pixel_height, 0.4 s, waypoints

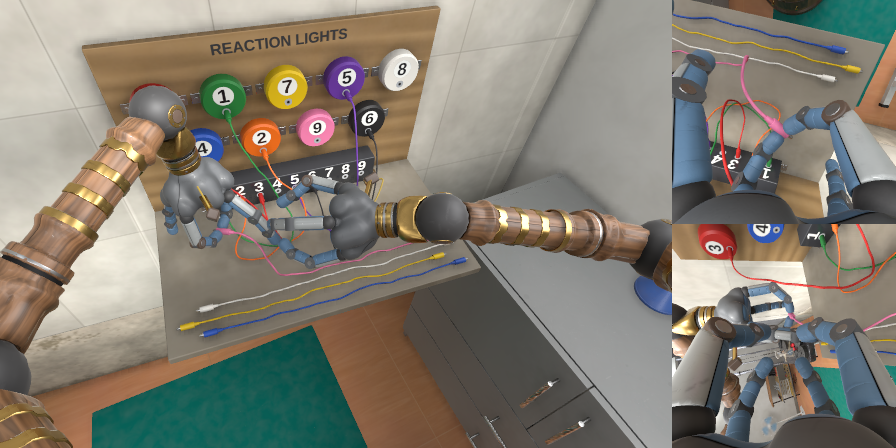R -68 583 489, -91 35 23, 6 66 -75, 55, tips 0 -37 179, 37 0 179, 0 37 179, -37 0 179. L -209 661 522, 18 98 -5, -23 -1 -97, 6, tips 0 12 163, 118 0 176, 0 -14 163, -116 0 177. Base. Camera 821, 3 77 64, 100 -4 0

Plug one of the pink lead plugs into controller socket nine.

R286222238500500500499t500500500i500500500m500500500r500500500 L220232160500500499494t500492494i499500500m500512491r499500500 B500500500
